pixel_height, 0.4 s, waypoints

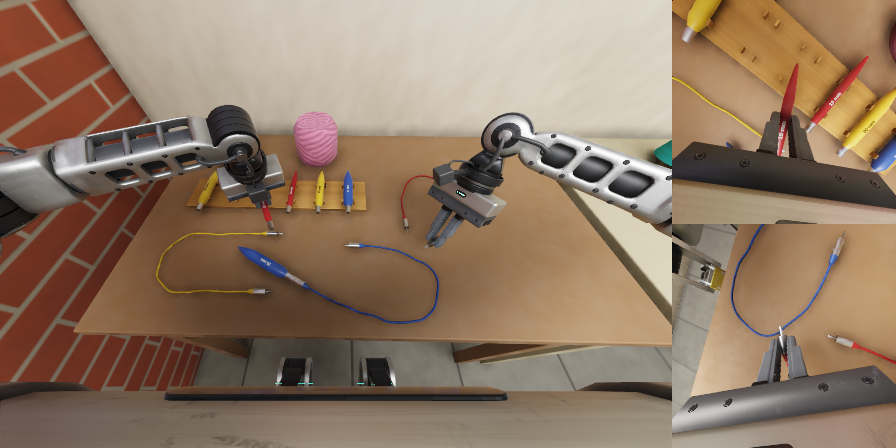R 205 388 245, -28 91 -32, -53 13 84, 11. L -170 389 347, -10 97 24, 92 0 40, 13. Base. Head 0 54. Camera 452, 0 81 59, 100 0 0

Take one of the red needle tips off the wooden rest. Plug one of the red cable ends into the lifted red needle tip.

R414254059493551498489 L289224052500466500487 B500500500
